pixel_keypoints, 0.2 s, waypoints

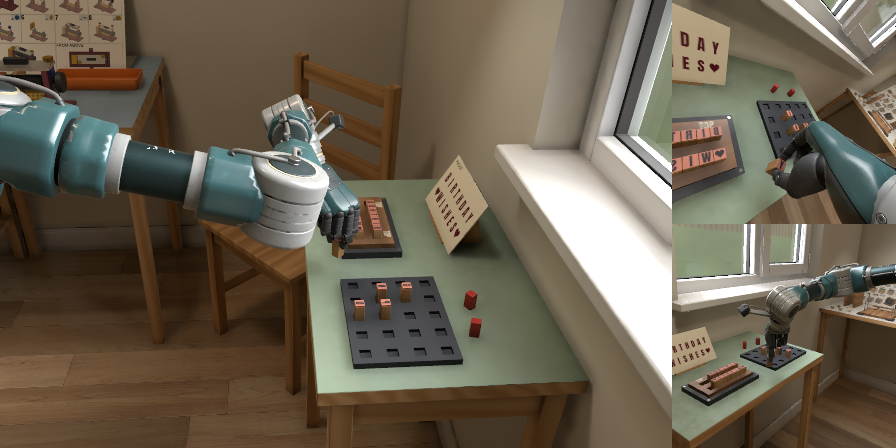R 3 27 1119, -3 84 54, 74 38 -56, 3, tips 15 34 124, 16 60 125, 7 44 69, -10 40 61, -21 40 55. Base. Camera 687, 3 -85 -53

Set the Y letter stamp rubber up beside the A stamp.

R508394500502483498509488502t501510497i501491497m500500497r500501497l500500498 B500500500
